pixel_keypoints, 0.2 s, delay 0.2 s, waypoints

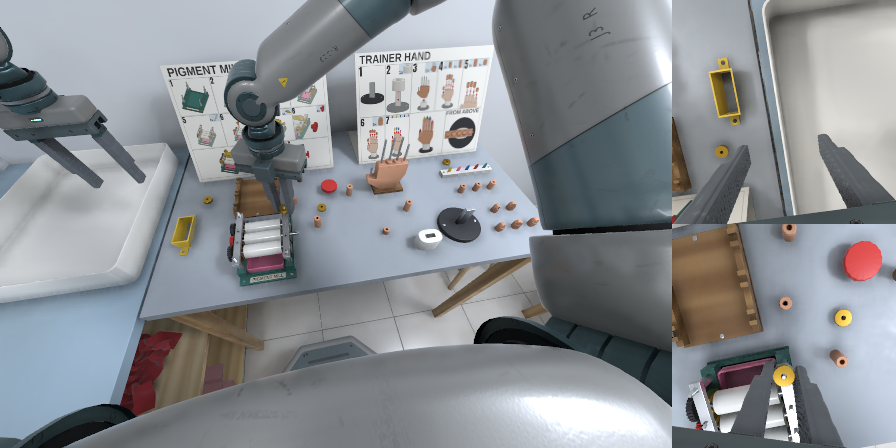R -126 -42 541, -1 58 82, 98 16 -10, 24. L -489 -102 501, 0 57 82, -99 14 -10, 80. Camera 500, 0 -57 -82

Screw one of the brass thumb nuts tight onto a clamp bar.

R437415500438470502458475498 L230356501258435500306427501
